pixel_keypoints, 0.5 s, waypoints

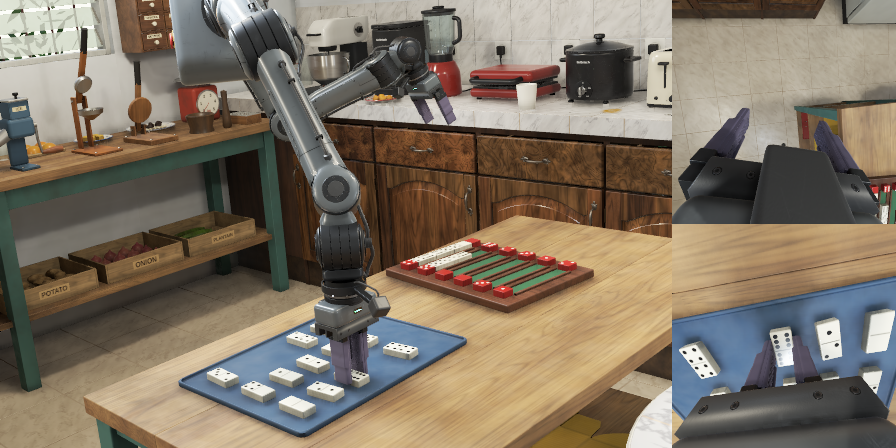R 24 232 1378, 8 96 26, -69 25 -68, 26. L 279 -287 2365, 47 80 37, 48 12 -87, 94. Base. Camera 1434, -8 -96 -27

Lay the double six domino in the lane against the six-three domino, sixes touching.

R511575504522678498513684511 B500500500
